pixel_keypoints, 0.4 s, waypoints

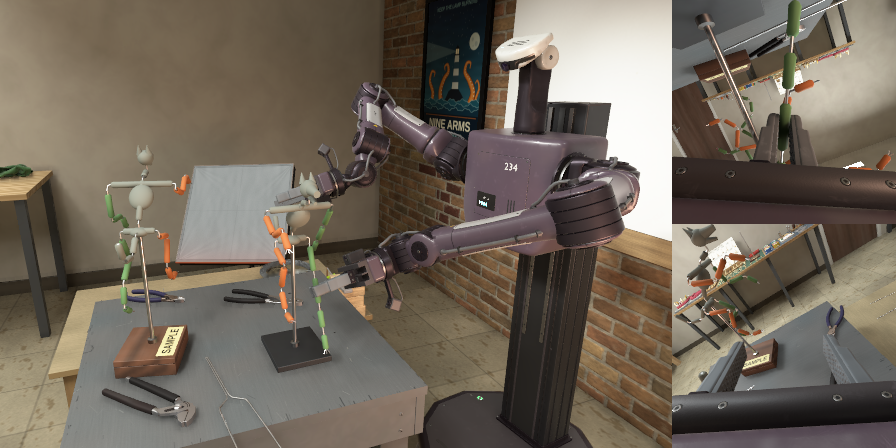R -131 -55 1120, -92 33 -20, -17 12 98, 80. L -35 127 904, -87 31 -38, 34 -18 -92, 11. Base. Camera 1281, 0 -96 -28

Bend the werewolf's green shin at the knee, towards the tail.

L535563489485596493482596483 B500500500
